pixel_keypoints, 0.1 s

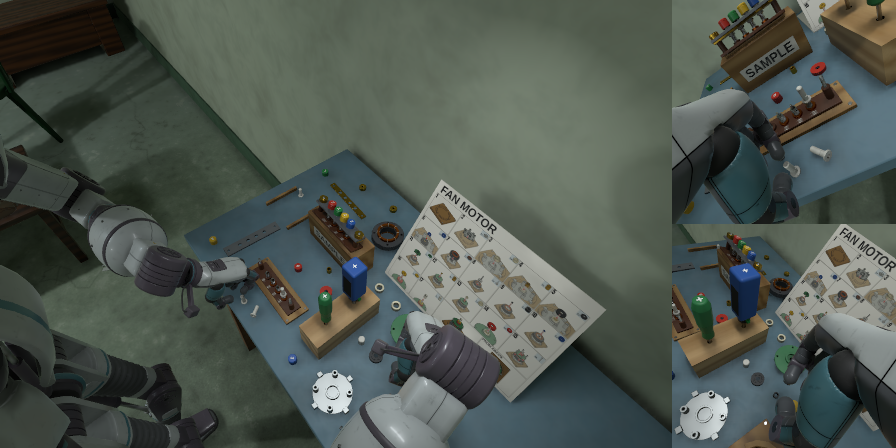R 116 257 811, -27 67 69, 32 -61 72, 8, tips 24 38 133, 26 78 136, 9 54 92. L -248 180 1086, 2 61 79, -75 53 -40, 7, tips 24 -38 133, 27 -78 136, 9 -54 92. Base. Camera 999, -2 -62 -79

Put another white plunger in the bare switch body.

R587655500t500499500i500500500m500500499 L393567506397611505409599507t500500500i500500500m500500500 B500500500
